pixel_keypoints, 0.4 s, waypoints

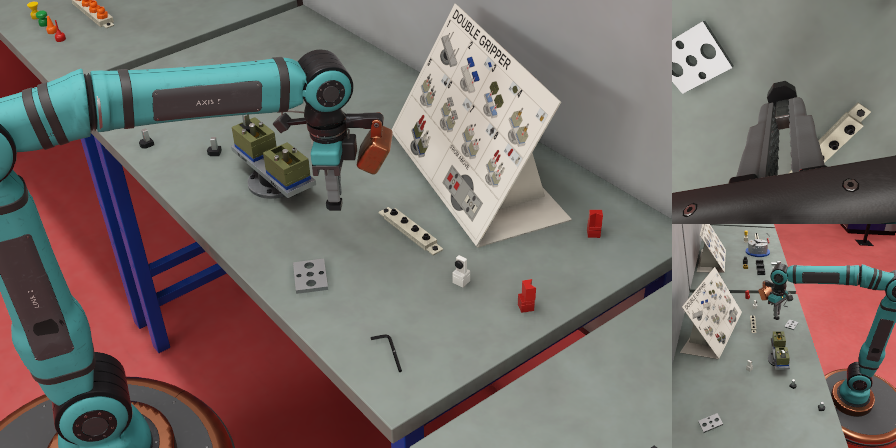R -3 -57 1705, 8 79 61, 13 -62 78, 10. Base. Camera 1119, -8 -78 -62

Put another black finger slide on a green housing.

R452299542454386545463379537 B500500500
